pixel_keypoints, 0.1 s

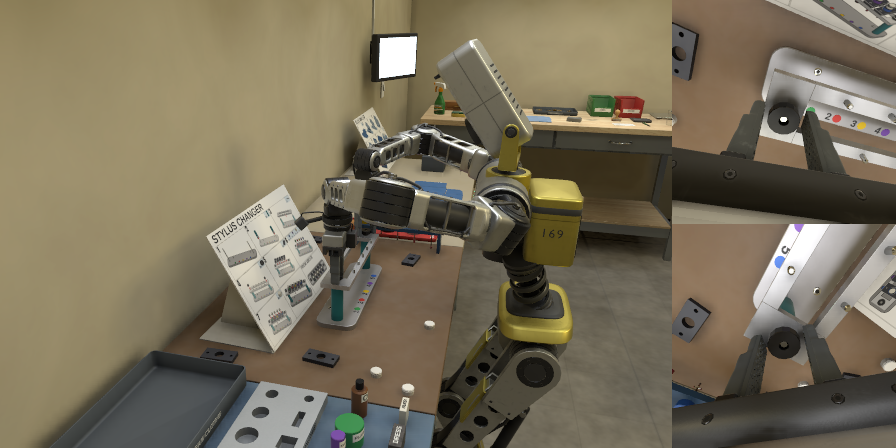R 86 18 1600, 0 94 35, -88 17 -45, 38. L 3 121 1319, 0 94 35, 20 -34 92, 38. Base. Camera 707, 0 -94 -35

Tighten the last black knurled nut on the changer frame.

R529449500534503506523513494 L500504500497566499504582500 B500500500
